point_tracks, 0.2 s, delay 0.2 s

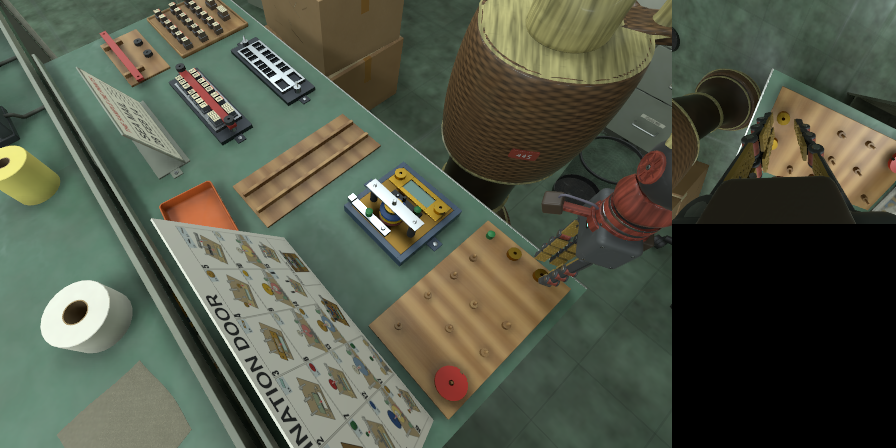R 375 76 591, 4 46 89, -39 82 -41, 33. Base. Camera 635, -4 -47 -88
0: (594.0, 237.1, 0.485)
1: (552.3, 253.2, 0.602)
2: (548.4, 280.0, 0.580)
base: (0.000, 0.000, 0.000)

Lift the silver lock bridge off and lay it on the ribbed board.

0: (571.0, 204.2, 0.456)
1: (534.2, 227.9, 0.573)
2: (524.6, 255.4, 0.551)
